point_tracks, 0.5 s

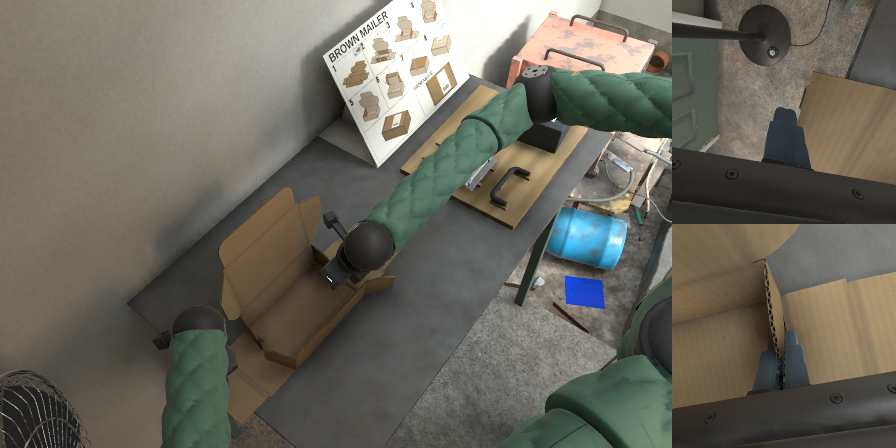R -9 100 1220, -32 29 90, 65 -62 43, 4. L -233 326 1064, -8 74 67, 64 -48 60, 0. Camera 1041, -6 -61 -79
0: (350.4, 257.2, 1.112)
1: (327.0, 274.7, 1.215)
2: (334.5, 267.2, 1.226)
10: (202.5, 363.5, 0.983)
11: (211.6, 397.7, 1.070)
12: (203.1, 405.0, 1.058)

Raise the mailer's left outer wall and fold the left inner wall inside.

0: (350.4, 259.3, 1.119)
1: (327.4, 277.7, 1.221)
2: (335.1, 269.9, 1.232)
10: (207.2, 360.5, 0.990)
11: (215.9, 394.6, 1.077)
12: (207.6, 401.8, 1.065)
